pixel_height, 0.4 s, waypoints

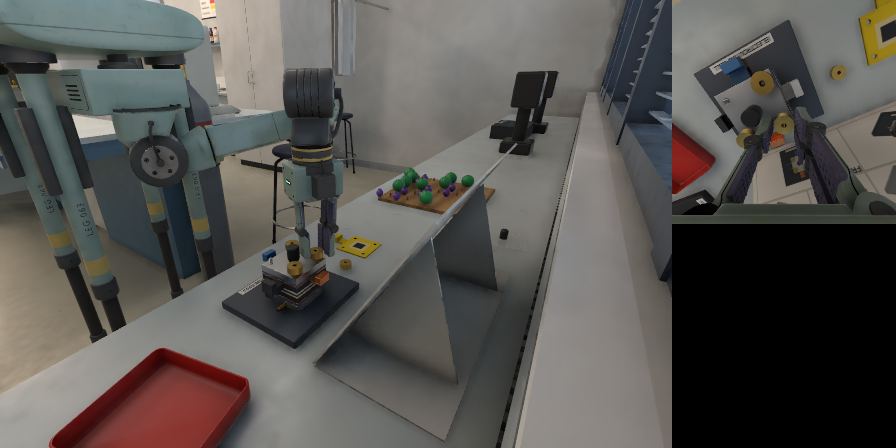R -38 273 508, 0 100 -1, 87 0 49, 27. Base. Camera 386, 0 42 91, 100 1 0

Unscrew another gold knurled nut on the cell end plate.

R315244112501400500495 B500500500
